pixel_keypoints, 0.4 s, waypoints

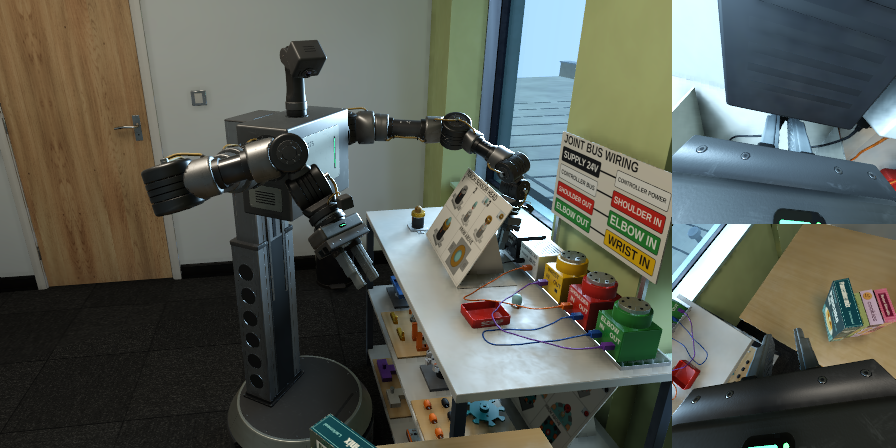R 56 102 980, 53 84 -15, -67 30 -68, 29. L 564 72 1770, -12 93 36, 12 37 -92, 12. Base. Camera 1601, -2 -93 -38

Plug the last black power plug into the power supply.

R495500500 L673481501666531504663528498 B500500500
